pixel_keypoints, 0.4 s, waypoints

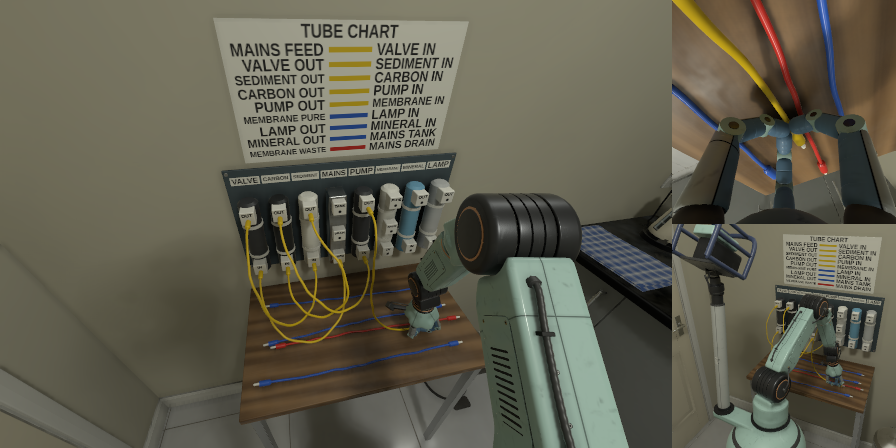R 262 335 798, 13 74 66, 69 -54 47, 0, tips 0 -1 132, 11 8 132, -8 5 132. Base. Head -8 36. Camera 1547, 0 -81 -59

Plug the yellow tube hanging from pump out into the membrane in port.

R594627485587662484590651492t500514488i480486484m515491485 B501500500 E500500
